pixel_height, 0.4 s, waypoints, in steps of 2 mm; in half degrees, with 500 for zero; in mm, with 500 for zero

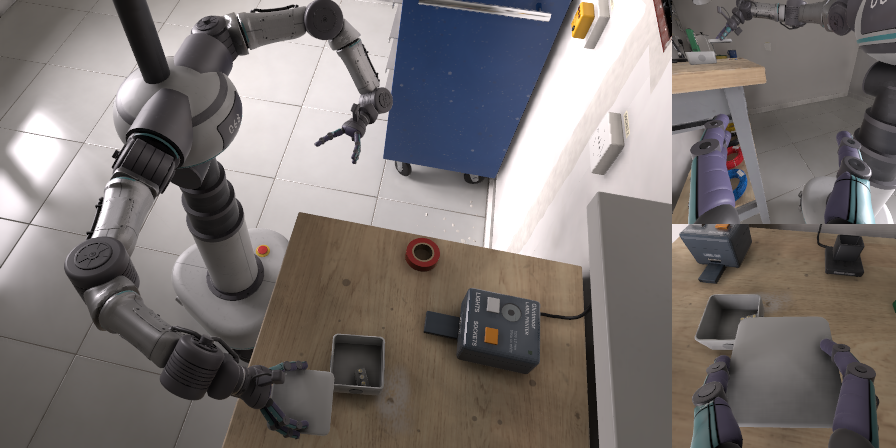R -48 741 187, 75 66 -6, -2 -7 -100, 80, tips 0 -50 95, 8 35 98, -8 46 96. L 5 866 766, -55 7 -83, -83 12 55, 83, tips 0 50 96, 8 -49 97, -8 -49 97. Camera 1732, 0 84 55, 100 0 0

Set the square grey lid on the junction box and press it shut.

R337368493498500502485t500508503i500500500m500488502 L336149433
